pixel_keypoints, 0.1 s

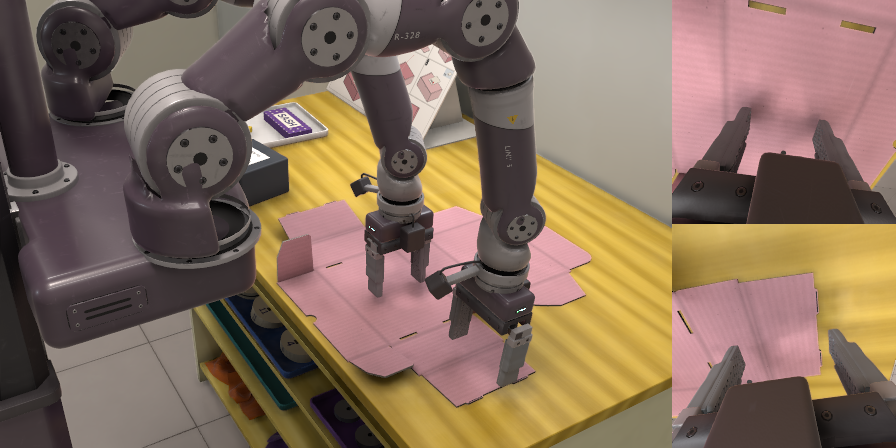R 200 174 1077, -6 84 54, 51 49 -71, 94. L 96 87 1247, 0 86 51, -87 26 -42, 70. Base. Camera 737, -1 -86 -51

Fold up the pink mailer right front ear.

R658596507616662508671741505 L562493505 B500500500
